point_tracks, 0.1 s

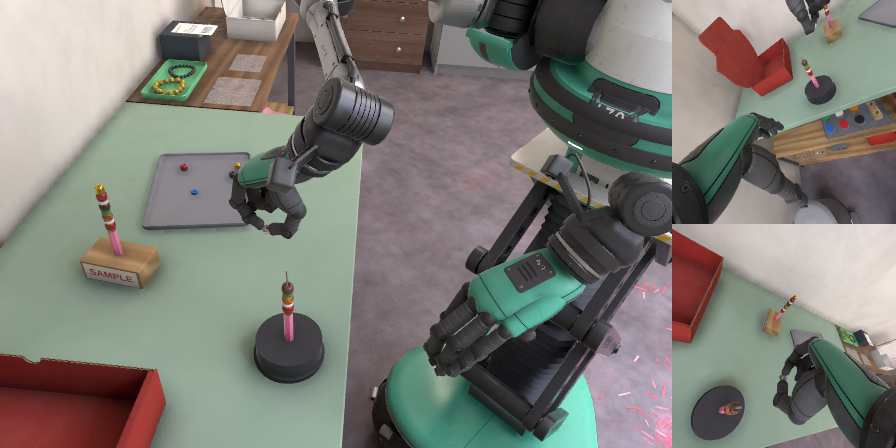R -88 9 674, -4 77 64, -87 -35 36, 2, tips 18 34 106, 19 57 108, 7 45 64, -10 42 57, -22 41 52. L 165 131 591, -6 77 64, 97 -10 21, 96, tips 15 12 123, 21 -106 124, 4 -106 125, -13 -107 122, -28 -104 102. Camera 617, 5 -77 -64
0: (262.1, 150.6, 0.597)
1: (273.5, 233.2, 0.670)
2: (259.5, 227.1, 0.678)
3: (0.018, 0.034, 0.106)
4: (0.019, 0.057, 0.108)
5: (0.007, 0.045, 0.064)
6: (-0.010, 0.042, 0.057)
7: (-0.022, 0.041, 0.052)
10: (509.6, 262.4, 0.515)
11: (526.8, 331.1, 0.604)
12: (433.1, 346.6, 0.579)
13: (0.015, 0.012, 0.123)
14: (0.021, -0.106, 0.124)
15: (0.004, -0.106, 0.125)
16: (-0.013, -0.107, 0.122)
17: (-0.028, -0.104, 0.102)

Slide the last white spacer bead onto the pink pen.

0: (280.8, 170.1, 0.568)
1: (290.1, 253.9, 0.641)
2: (276.2, 248.1, 0.648)
3: (0.018, 0.037, 0.104)
4: (0.019, 0.054, 0.106)
6: (-0.011, 0.042, 0.057)
7: (-0.021, 0.041, 0.052)
10: (509.4, 262.7, 0.515)
11: (526.6, 331.3, 0.604)
12: (433.0, 346.8, 0.579)
